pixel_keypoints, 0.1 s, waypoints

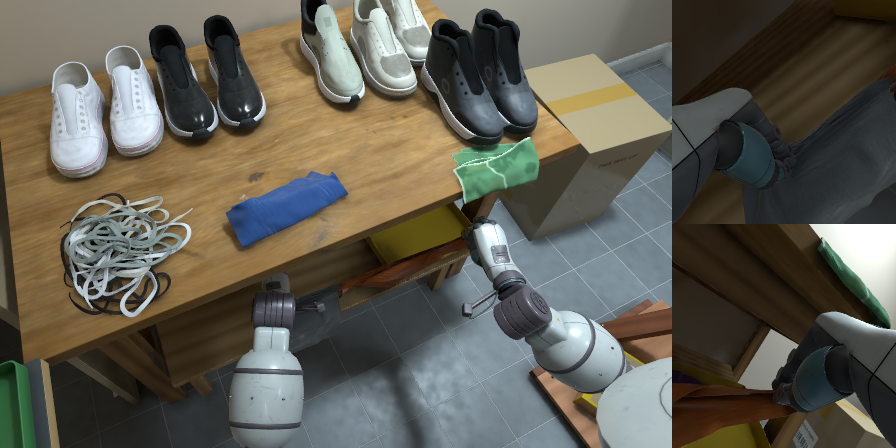R 322 28 1099, -9 -17 98, -5 -98 -17, 0, tips 21 49 154, 29 61 154, 8 61 155. L -137 219 1194, 1 60 80, 26 77 -58, 0, tips 19 -52 153, 31 -60 154, 7 -61 153. Base. Camera 1495, 1 -56 -83

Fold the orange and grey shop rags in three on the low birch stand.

R658526503637517503637505503t506540481i499476488m498489494 L441593505446631504444621504t505480492i498514494m500504498 B501500500
